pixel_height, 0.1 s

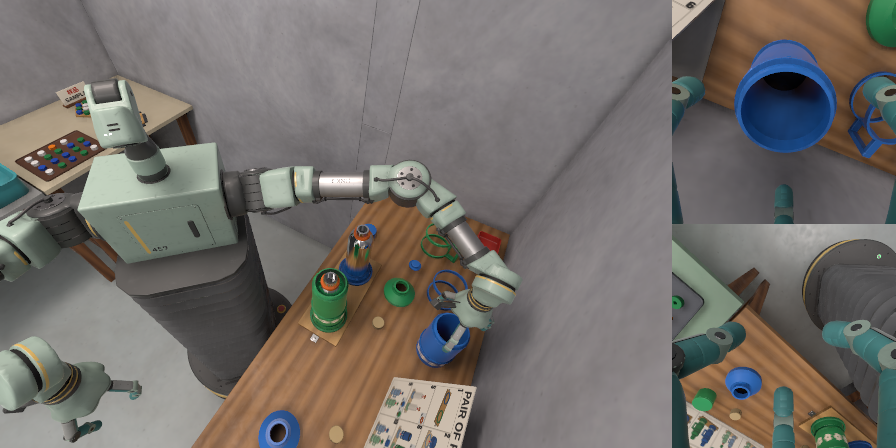R -429 730 112, 0 100 0, 23 0 97, 68, tips 0 -42 147, 36 21 147, -36 21 147. L 358 792 306, 0 100 0, -44 0 90, 130, tips 0 73 147, 63 -37 147, -63 -36 147. Base. Camera 1025, 3 78 63, 100 -4 0

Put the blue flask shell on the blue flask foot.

R109400296500500500501i500500500m499500500 L456324230500498499500t500500500i500500500m500500500 B500500500
